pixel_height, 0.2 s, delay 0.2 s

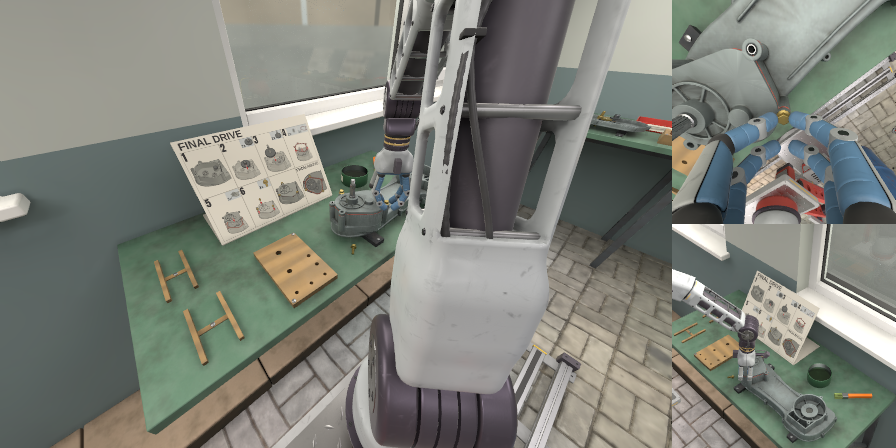R 144 365 529, 0 100 -9, 100 0 -1, 11, tips 18 -14 146, 18 14 147, -18 13 146, -18 -12 147. Base. Head -39 40. Camera 490, 0 64 77, 100 0 0

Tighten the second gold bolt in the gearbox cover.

R384200125500558500495t500501500i500499500m500499499r500501500 B500500500
